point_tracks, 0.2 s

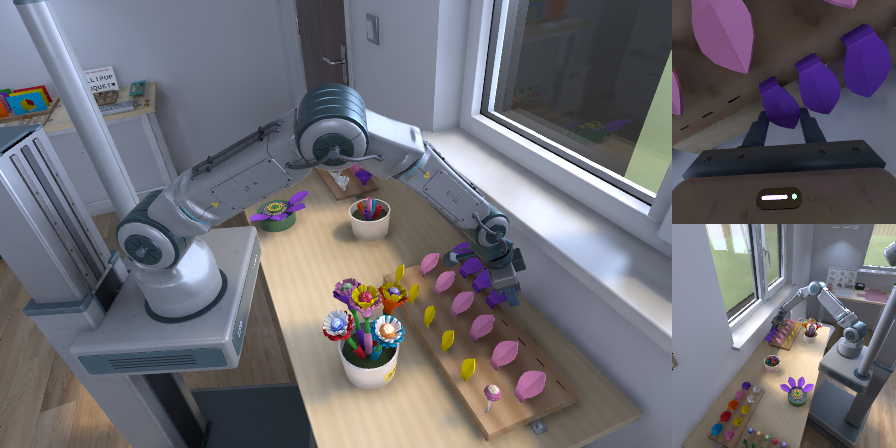R 376 144 890, 48 65 59, 5 -69 72, 45. Base. Camera 704, -9 -80 -59
0: (495.8, 256.2, 0.819)
1: (513.4, 302.1, 0.867)
2: (505.7, 277.9, 0.914)
base: (0.000, 0.000, 0.000)

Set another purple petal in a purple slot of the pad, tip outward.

0: (496.2, 252.3, 0.813)
1: (514.0, 298.6, 0.861)
2: (506.2, 274.6, 0.908)
